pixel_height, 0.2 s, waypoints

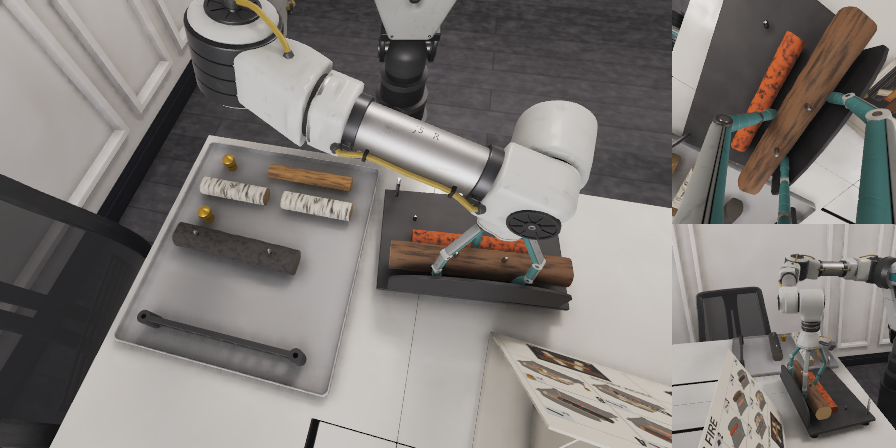R 207 613 244, 0 100 -2, -14 -2 -99, 101, tips 0 -19 202, 65 40 199, -65 39 200. Base. Camera 694, -6 89 46, 100 7 0

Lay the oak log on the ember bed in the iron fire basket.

R475255080499500501485t500527491i493480501m506480501 B500500500
